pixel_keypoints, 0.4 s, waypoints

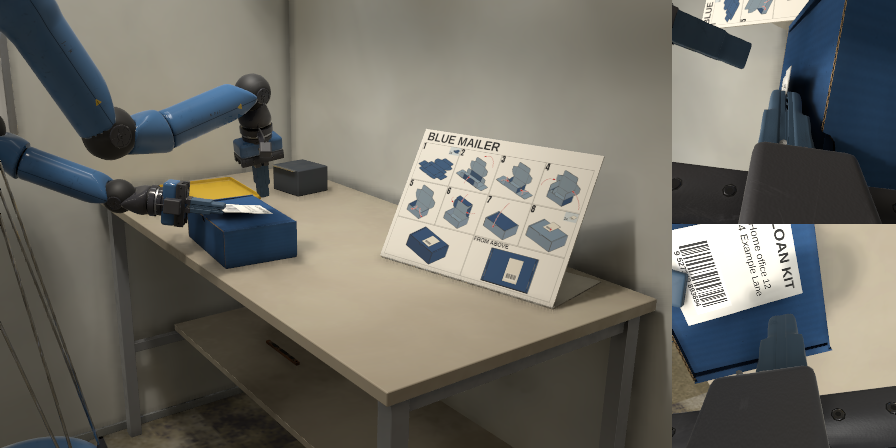R -160 -74 1707, 5 87 49, 89 -26 38, 0. L -257 -35 1727, 99 12 -1, -11 97 23, 0. Base. Camera 574, 0 -96 -29

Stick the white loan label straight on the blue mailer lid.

R420372499421449499429446499 L330467500383482499383473500 B500500500
